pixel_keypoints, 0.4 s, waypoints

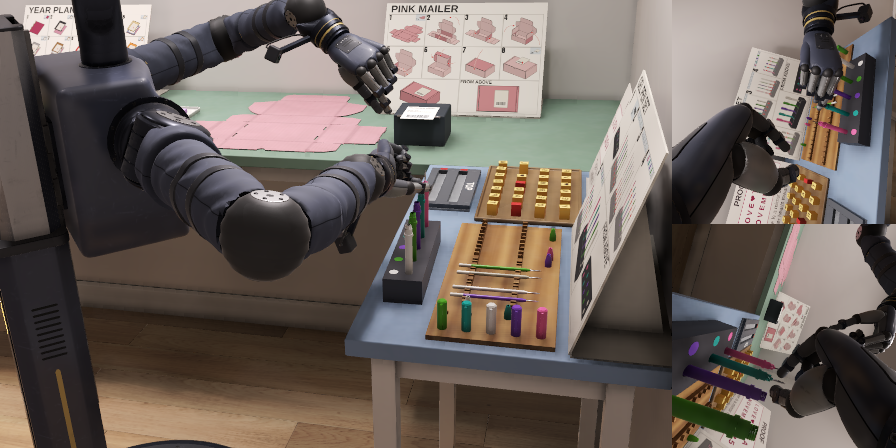R 134 -65 1354, 82 11 57, -49 -38 78, 3, tips 16 34 124, 16 60 125, 7 43 71, -10 40 63, -21 38 57. L 79 -203 1448, 52 78 33, -40 -12 91, 9, tips 15 -30 124, 15 -63 125, 6 -44 74, -10 -40 66, -21 -39 60. Base. Camera 615, -5 -92 -39

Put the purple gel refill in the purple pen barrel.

R529375488590424482582415486t500500500i500500500m500500502r500500503l500500502 L508235500t500500500i500499500m500500500r500500499l501500499 B500500500
